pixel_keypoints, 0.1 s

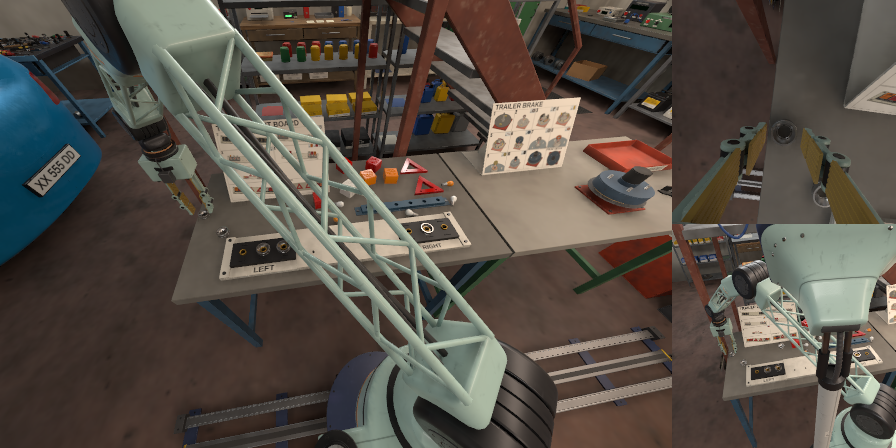R -527 -66 866, 0 63 77, 99 -11 10, 57. Base. Camera 675, 0 -63 -77

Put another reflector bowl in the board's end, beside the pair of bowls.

R350442514355479512376476513
